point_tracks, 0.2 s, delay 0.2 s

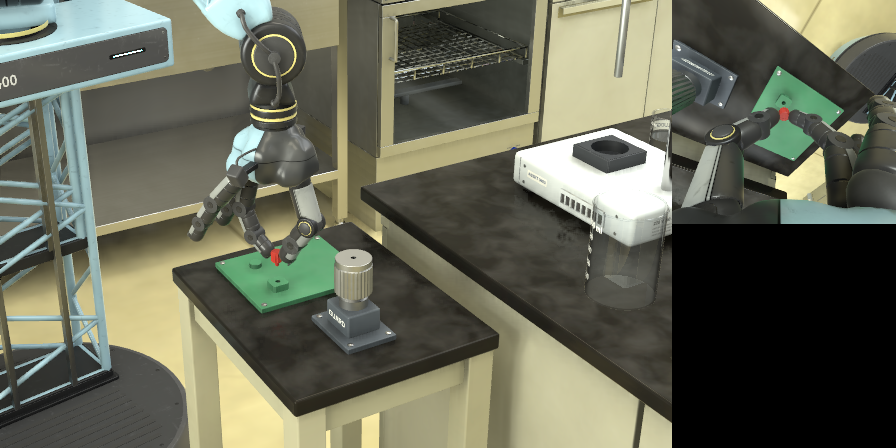R -79 28 1506, 0 90 44, -86 -23 46, 11, tips 0 -18 176, 30 112 167, 0 16 177, -30 111 168. Camera 763, -1 -89 -45
0: (273.9, 161.8, 1.452)
1: (285.5, 246.7, 1.499)
2: (266.5, 241.3, 1.513)
3: (0.000, -0.018, 0.176)
4: (0.030, 0.112, 0.167)
5: (0.000, 0.016, 0.177)
6: (-0.030, 0.111, 0.168)

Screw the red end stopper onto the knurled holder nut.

0: (300.4, 122.1, 1.389)
1: (308.3, 210.8, 1.438)
2: (295.1, 207.3, 1.447)
3: (0.000, -0.009, 0.172)
4: (0.030, 0.099, 0.175)
5: (0.000, 0.002, 0.172)
6: (-0.030, 0.103, 0.173)
